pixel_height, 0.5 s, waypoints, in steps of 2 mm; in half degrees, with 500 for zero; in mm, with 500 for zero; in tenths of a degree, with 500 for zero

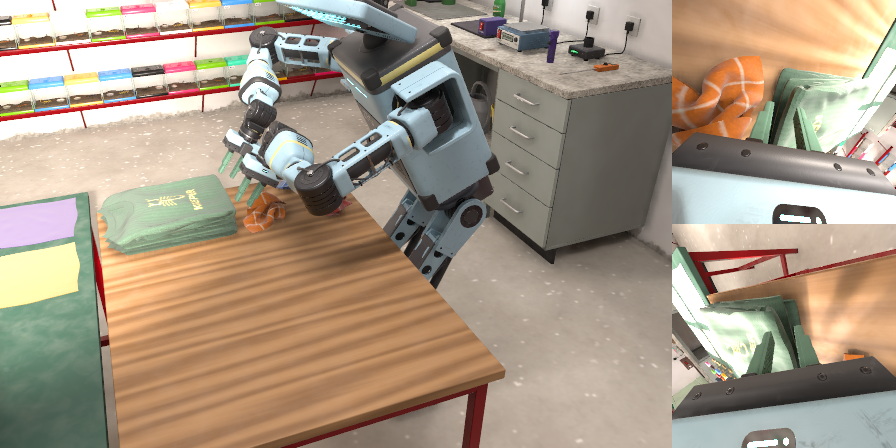R -349 828 1749, -54 81 -21, 76 58 29, 29. L -273 829 1567, -53 82 -20, -77 -57 -29, 29. Base. Camera 1693, -1 50 86, 100 2 0

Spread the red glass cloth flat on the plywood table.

R236147469511500470506 L254172469512500470504 B500500500
